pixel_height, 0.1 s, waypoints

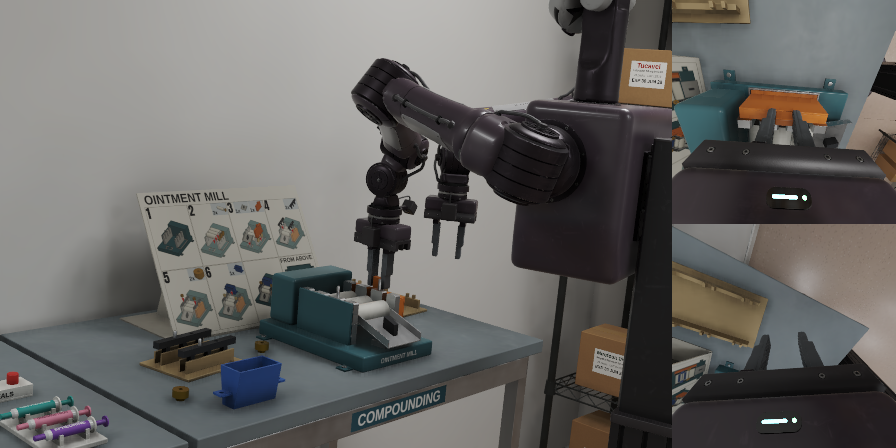R 277 398 2066, 0 100 0, 97 0 -24, 40. L 119 428 1859, 1 100 1, 71 0 -70, 23. Base. Camera 549, 1 17 99, 100 -8 0

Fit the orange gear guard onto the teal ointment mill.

R446251151500500500500 L378281119500500500496 B500500500
